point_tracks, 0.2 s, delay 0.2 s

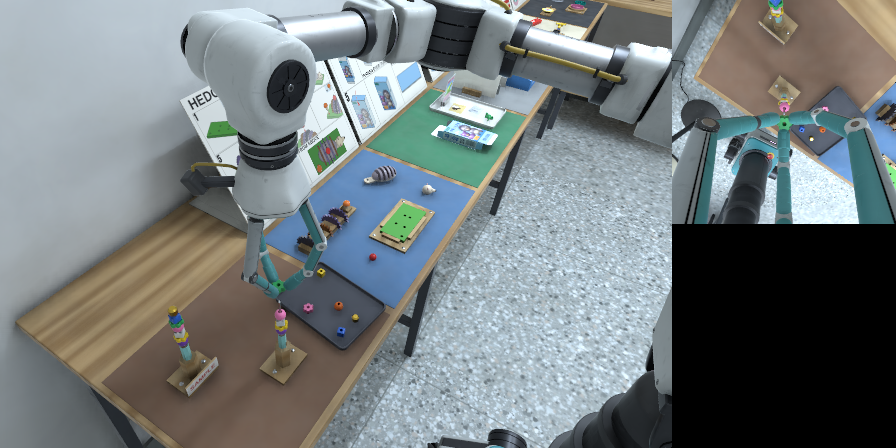R -76 79 617, -4 74 67, 42 -60 68, 13, tips 0 -13 199, 12 6 199, -11 6 199. Camera 671, 4 -74 -67
0: (272.5, 214.0, 0.537)
1: (271.1, 290.8, 0.606)
2: (283.5, 274.0, 0.629)
3: (0.000, -0.013, 0.199)
4: (0.012, 0.006, 0.199)
5: (-0.011, 0.006, 0.199)

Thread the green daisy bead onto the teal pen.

0: (273.3, 228.7, 0.552)
1: (274.2, 298.6, 0.626)
2: (281.6, 288.3, 0.639)
3: (0.000, -0.011, 0.199)
4: (0.008, 0.005, 0.198)
5: (-0.008, 0.003, 0.198)
